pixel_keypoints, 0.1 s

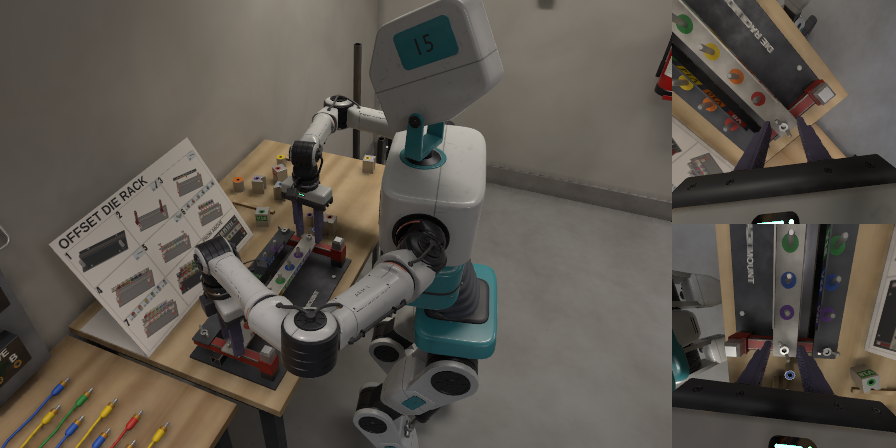R -73 30 1419, 2 78 63, -87 -30 39, 48. L -227 260 1142, 1 78 63, 54 53 -66, 48. Base. Camera 1004, -1 -77 -63

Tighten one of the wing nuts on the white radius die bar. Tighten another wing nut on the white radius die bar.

R470462500477517505468512495 L389618500399679512394666489 B500500500
